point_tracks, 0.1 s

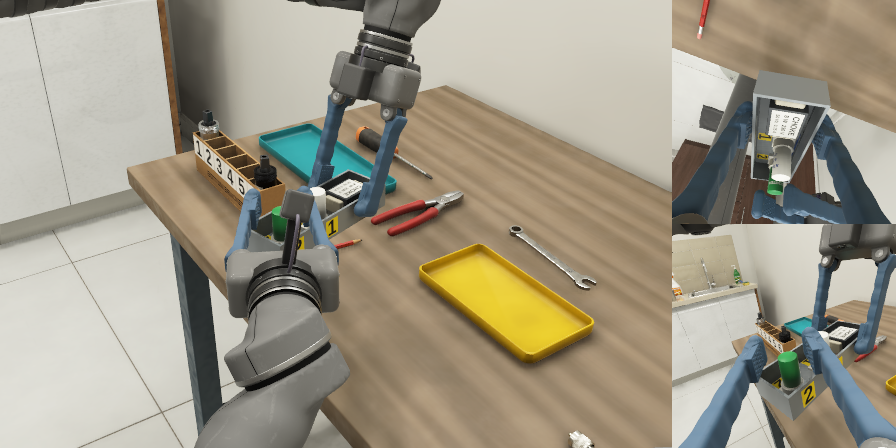R -61 -19 796, -9 -52 85, 100 -5 7, 38. L 9 -37 896, -26 94 23, 75 34 -57, 59. Camera 1419, 0 -85 -53
0: (281.6, 269.6, 0.694)
1: (251.0, 206.7, 0.793)
2: (305.4, 203.8, 0.798)
10: (369.1, 95.4, 0.869)
11: (367.5, 203.3, 0.873)
12: (318.2, 182.3, 0.918)

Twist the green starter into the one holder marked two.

0: (281.1, 257.1, 0.680)
1: (249.9, 194.7, 0.780)
2: (305.3, 191.8, 0.784)
10: (379.5, 97.6, 0.871)
11: (382.2, 203.8, 0.878)
12: (333.3, 188.8, 0.911)
